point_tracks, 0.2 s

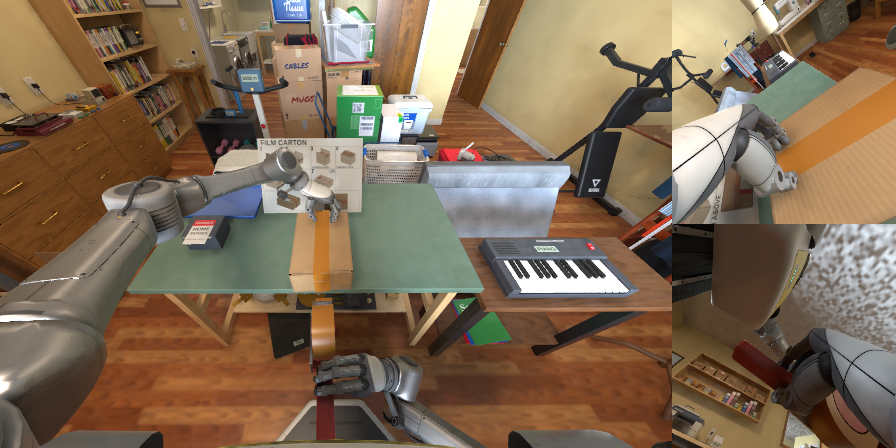R -29 329 458, -99 7 -8, 1 -71 -71, 16, tips 15 31 134, 27 63 135, 6 62 135, -11 61 130. L -46 -20 783, 1 70 71, -100 4 -3, 43, tips 14 -24 133, 25 -83 135, 7 -82 135, -11 -84 131. Base. Head 0 46. Camera 1467, 0 -70 -72
0: (378.3, 376.9, 0.468)
1: (321.0, 386.4, 0.470)
2: (320.3, 382.8, 0.445)
3: (0.015, 0.031, 0.134)
4: (0.027, 0.063, 0.135)
5: (0.006, 0.062, 0.135)
6: (-0.011, 0.061, 0.130)
10: (319.9, 189.4, 0.698)
11: (312.7, 217.6, 0.782)
12: (330.8, 216.9, 0.784)
13: (0.014, -0.024, 0.133)
14: (0.025, -0.083, 0.135)
15: (0.007, -0.082, 0.135)
16: (-0.011, -0.084, 0.131)
base: (0.000, 0.000, 0.000)
head: (-0.001, 0.798)

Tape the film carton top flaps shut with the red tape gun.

0: (370.8, 379.7, 0.497)
1: (316.9, 387.2, 0.498)
2: (316.3, 388.4, 0.480)
3: (0.019, 0.075, 0.114)
4: (0.020, 0.037, 0.123)
5: (0.006, 0.054, 0.132)
6: (-0.012, 0.058, 0.128)
10: (319.8, 191.9, 0.704)
11: (311.6, 219.5, 0.788)
12: (331.0, 219.1, 0.790)
13: (0.013, -0.020, 0.134)
14: (0.024, -0.082, 0.136)
15: (0.007, -0.083, 0.136)
